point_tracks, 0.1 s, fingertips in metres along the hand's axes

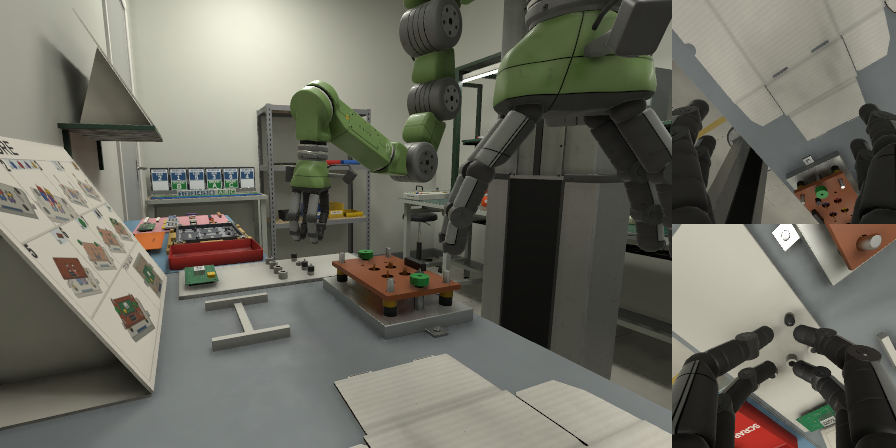R -55 21 746, -6 98 17, -25 15 -96, 16, tips 18 -16 146, 18 16 147, -18 16 146, -18 -16 147. L 165 9 277, 1 99 16, -98 -2 19, 126, tips 18 74 147, 18 -74 147, -18 -74 147, -18 74 147. Base. Camera 228, -1 -99 -16
0: (310.7, 174.0, 0.725)
1: (310.5, 231.9, 0.763)
2: (304.8, 235.0, 0.728)
3 thumb: (0.018, -0.016, 0.146)
4 index: (0.018, 0.016, 0.147)
5 middle: (-0.018, 0.016, 0.146)
6 ring: (-0.018, -0.016, 0.147)
10: (568.1, 67.4, 0.258)
11: (452.3, 232.3, 0.291)
12: (664.7, 238.2, 0.263)
13 thumb: (0.018, 0.074, 0.147)
14 index: (0.018, -0.074, 0.147)
15 middle: (-0.018, -0.074, 0.147)
16 ring: (-0.018, 0.074, 0.147)
base: (0.000, 0.000, 0.000)

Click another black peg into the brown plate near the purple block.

0: (300.2, 183.5, 0.753)
1: (301.0, 238.7, 0.792)
2: (294.2, 242.2, 0.758)
5 middle: (-0.018, 0.015, 0.146)
6 ring: (-0.018, -0.016, 0.146)
10: (568.1, 67.6, 0.258)
11: (452.4, 232.5, 0.291)
12: (664.9, 238.3, 0.263)
